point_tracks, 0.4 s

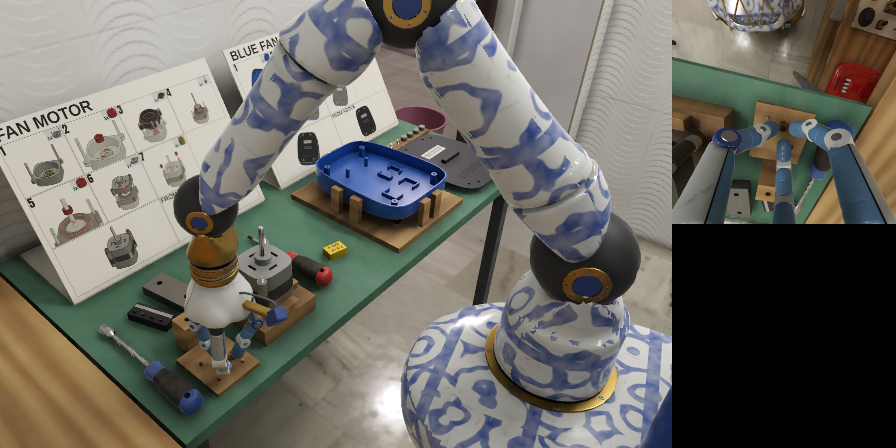R -154 183 843, -1 81 58, -84 30 -44, 15, tips 0 -15 146, 13 8 146, -13 8 146. Base. Camera 682, 1 -81 -58
0: (216.6, 289.5, 0.773)
1: (236.6, 348.5, 0.850)
2: (213.6, 358.4, 0.835)
3: (0.000, -0.015, 0.146)
4: (0.013, 0.008, 0.146)
5: (-0.013, 0.008, 0.146)
base: (0.000, 0.000, 0.000)

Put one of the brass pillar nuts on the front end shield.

0: (217.9, 298.0, 0.782)
1: (235.5, 356.5, 0.858)
2: (216.9, 364.7, 0.845)
3: (0.000, -0.010, 0.146)
4: (0.009, 0.006, 0.146)
5: (-0.009, 0.006, 0.146)
